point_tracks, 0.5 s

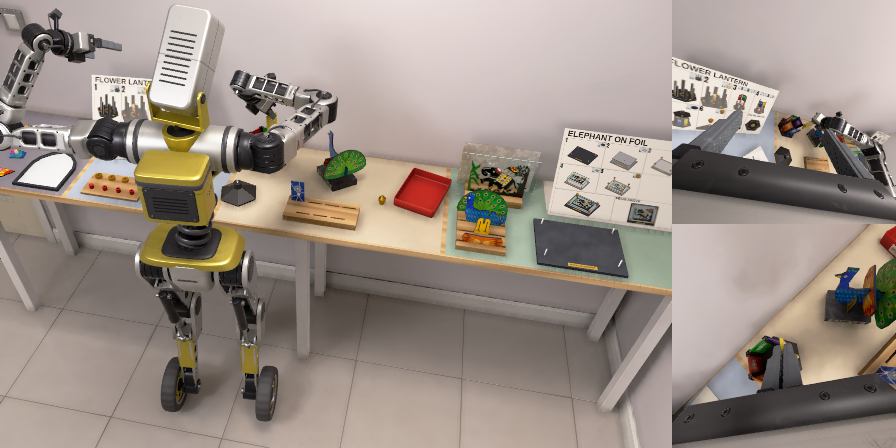R -224 -380 2057, 36 34 87, 72 49 -49, 2. L -684 -509 1739, 50 -9 86, 86 -4 -50, 110. Base. Camera 1376, 3 -73 -69
0: (253.9, 95.8, 1.953)
1: (268.4, 112.6, 2.063)
2: (272.6, 115.1, 2.052)
10: (66.4, 43.2, 1.636)
11: (117.6, 45.8, 1.706)
12: (88.2, 54.1, 1.772)
base: (0.000, 0.000, 0.000)

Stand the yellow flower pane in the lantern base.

0: (254.8, 102.8, 1.972)
1: (269.1, 119.3, 2.082)
2: (272.9, 121.7, 2.072)
